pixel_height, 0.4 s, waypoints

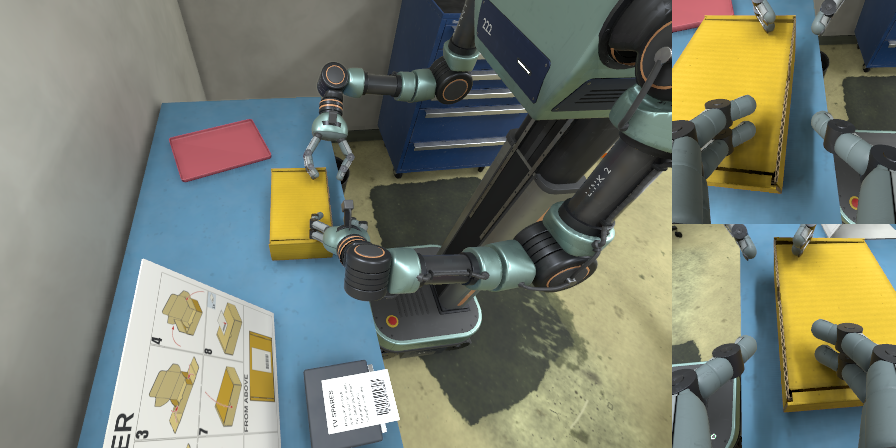R 15 574 573, -1 55 -84, -99 -10 -5, 45, tips 0 -31 145, 12 30 147, -12 33 146. L 31 574 427, -19 55 82, 98 10 17, 45, tips 0 31 146, 12 -30 147, -12 -31 146. Base. Camera 662, 5 81 59, 100 -6 0

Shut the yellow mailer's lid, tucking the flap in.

R327168105501500499487t500508500i500493500m500493500 L333215107500500499484t500491500i500508500m500509501 B500500500
